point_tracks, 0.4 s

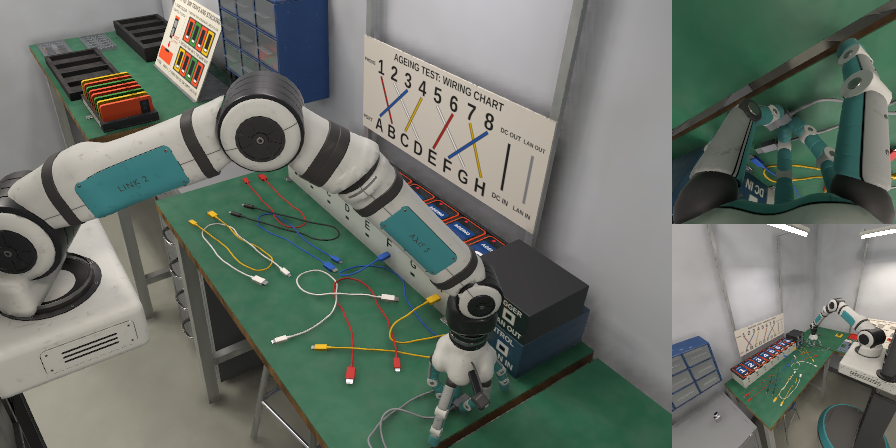R 210 304 1049, 1 82 57, -63 -44 64, 10, tips 0 -14 146, 89 -29 145, 7 11 146, -7 11 146, -89 -29 145. Base. Camera 861, -1 -82 -57
0: (464.5, 350.0, 0.981)
1: (463.3, 404.5, 1.040)
2: (450.1, 393.7, 1.059)
3: (0.000, -0.014, 0.146)
4: (0.089, -0.029, 0.145)
5: (0.007, 0.011, 0.146)
6: (-0.007, 0.011, 0.146)
7: (-0.089, -0.029, 0.145)
base: (0.000, 0.000, 0.000)

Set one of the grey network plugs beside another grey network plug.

0: (467.8, 355.0, 0.974)
1: (464.0, 407.8, 1.035)
2: (455.0, 400.4, 1.048)
3: (0.000, 0.002, 0.136)
5: (-0.001, -0.002, 0.137)
6: (0.001, -0.001, 0.138)
